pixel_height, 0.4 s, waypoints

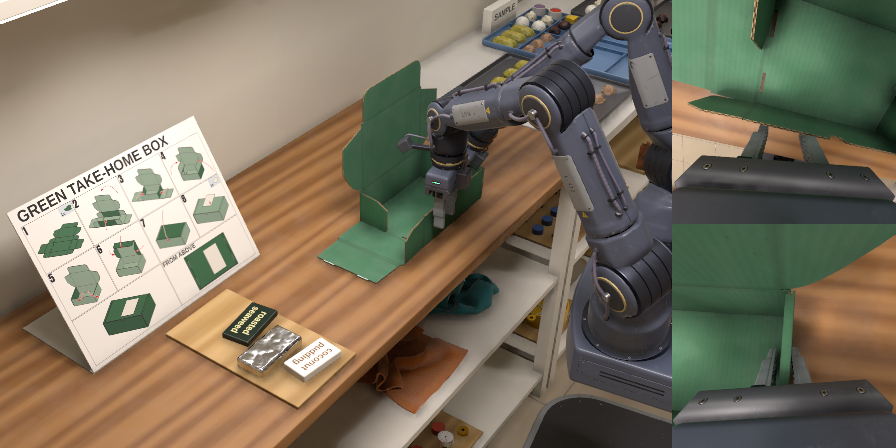R 233 1045 1718, -40 89 22, 47 0 88, 19. L 210 1007 1515, 1 100 0, 46 -1 89, 44. Base. Camera 1065, 0 56 83, 100 1 0

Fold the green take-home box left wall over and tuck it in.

R443179015502498504497 L421233056500499501496 B500500500
